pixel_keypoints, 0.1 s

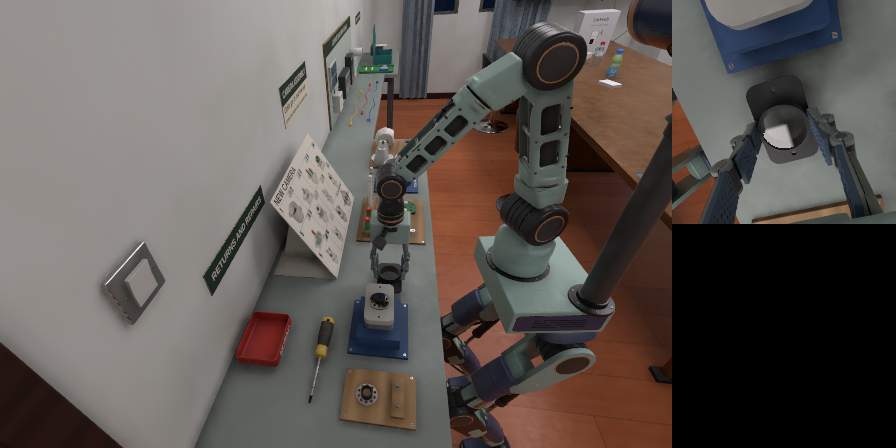R 146 127 931, 8 79 61, -98 -4 18, 57. Base. Camera 731, -7 -79 -61

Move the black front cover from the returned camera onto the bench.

R553526513565576514540574511 B500500500
